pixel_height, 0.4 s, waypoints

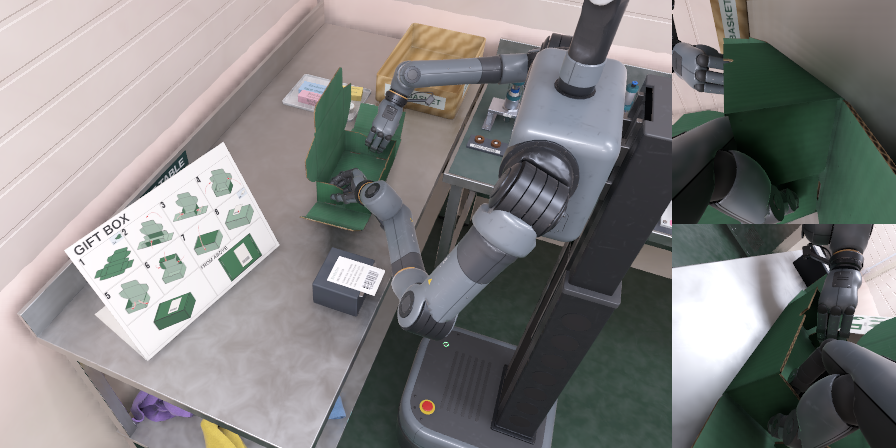R 121 1056 1268, -28 95 11, -35 1 -94, 0, tips 17 37 123, 24 52 125, 6 53 124, -13 49 121. L -1 1059 1075, -77 58 27, -33 -1 -94, 0, tips 16 -38 123, 24 -54 124, 6 -53 124, -13 -52 121. Base. Camera 1099, 0 74 67, 100 0 0

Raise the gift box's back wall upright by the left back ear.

R374151040500503500500t502514495i500492498m500495498r500498499 L329198039499503499500t504485494i500507497m500505498r500502499
